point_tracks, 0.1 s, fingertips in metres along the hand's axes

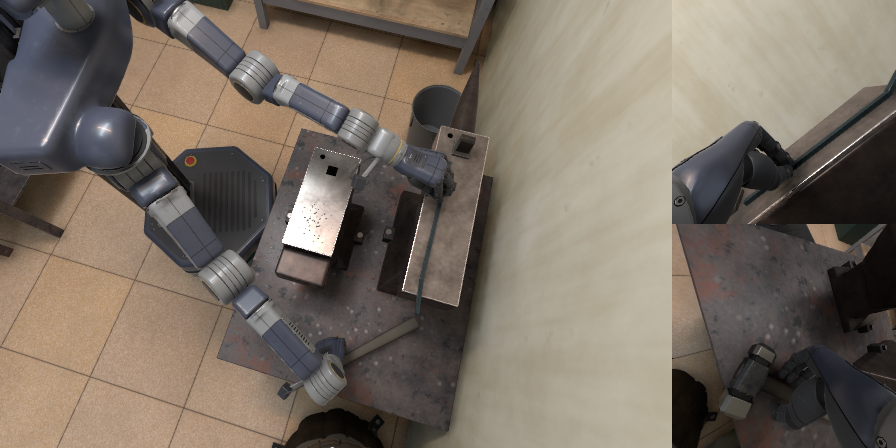R -6 373 1027, 28 60 75, -25 -71 66, 37, tips 15 22 124, 21 73 125, 4 75 125, -13 75 122, -28 77 109. L 229 -62 866, 50 48 72, -77 -15 63, 0, tips 14 -42 124, 21 -50 125, 4 -53 125, -13 -48 122, -28 -49 109. Camera 1646, 0 -32 -95
0: (318.3, 347.9, 0.937)
1: (335.3, 374.6, 1.008)
2: (329.9, 354.0, 1.046)
3 thumb: (0.015, 0.022, 0.124)
4 index: (0.021, 0.073, 0.125)
5 middle: (0.004, 0.075, 0.125)
6 ring: (-0.013, 0.075, 0.122)
7 little: (-0.028, 0.077, 0.109)
10: (419.3, 163.2, 0.779)
11: (433.4, 194.6, 0.872)
12: (441.7, 195.6, 0.860)
13 thumb: (0.014, -0.042, 0.124)
14 index: (0.021, -0.050, 0.125)
15 middle: (0.004, -0.053, 0.125)
16 ring: (-0.013, -0.048, 0.122)
17 little: (-0.028, -0.049, 0.109)

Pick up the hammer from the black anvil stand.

0: (318.9, 348.0, 0.946)
1: (335.8, 374.7, 1.017)
2: (330.2, 353.7, 1.056)
3 thumb: (0.015, 0.019, 0.124)
4 index: (0.021, 0.074, 0.125)
6 ring: (-0.012, 0.074, 0.121)
7 little: (-0.028, 0.076, 0.109)
10: (419.1, 165.5, 0.790)
11: (432.0, 196.2, 0.884)
12: (440.3, 197.2, 0.872)
13 thumb: (0.015, -0.050, 0.122)
14 index: (0.020, -0.047, 0.124)
15 middle: (0.004, -0.051, 0.124)
16 ring: (-0.013, -0.046, 0.121)
